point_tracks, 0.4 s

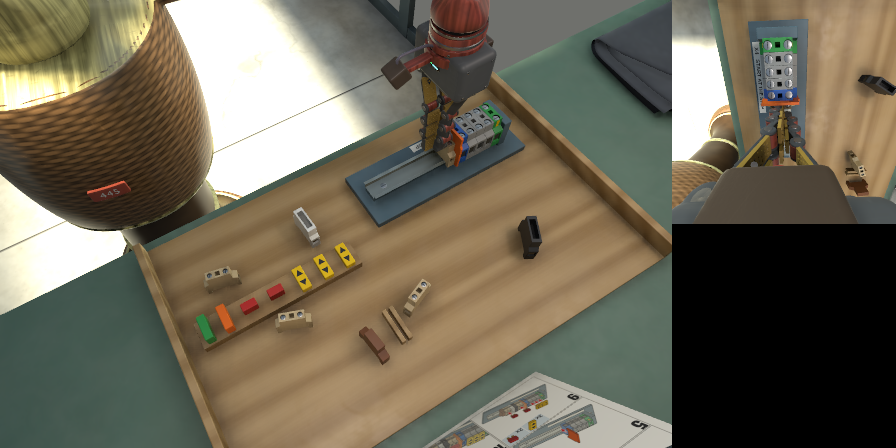R 150 -126 701, 7 49 87, 50 74 -45, 0. Camera 644, -5 -50 -87
0: (448.4, 75.2, 0.597)
1: (433.4, 132.7, 0.706)
2: (441.6, 141.6, 0.697)

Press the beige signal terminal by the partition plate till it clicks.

0: (450.5, 75.6, 0.598)
1: (434.0, 133.3, 0.707)
2: (442.3, 142.3, 0.697)
